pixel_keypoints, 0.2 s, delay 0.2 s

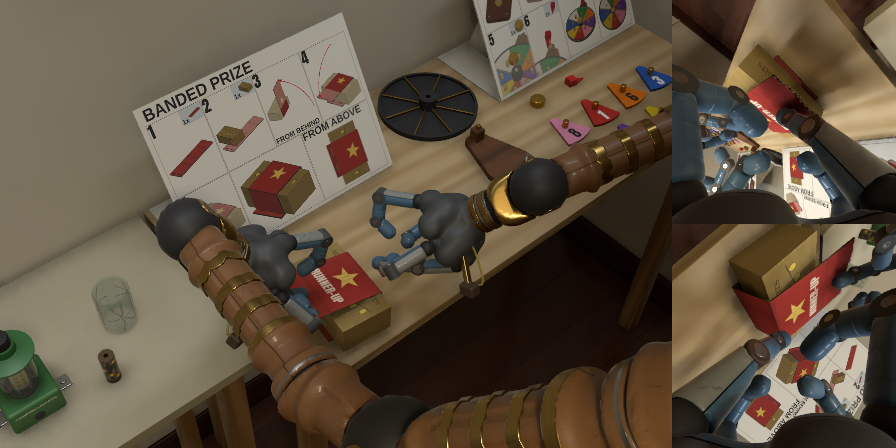R 72 56 1379, -77 39 51, -52 -84 -14, 16, tips 0 -1 179, 34 0 132, 0 35 132, -34 0 132. L -55 106 1338, 47 35 81, -70 71 10, 15, tips 0 0 178, 34 0 132, 0 -35 132, -34 0 132. Camera 1157, -2 -67 -74

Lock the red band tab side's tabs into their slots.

R610507535554564529543543525t500501500i499500500m500499500r500500500 L424569508454620508472594509t500501501i500500500m500500501r500500500
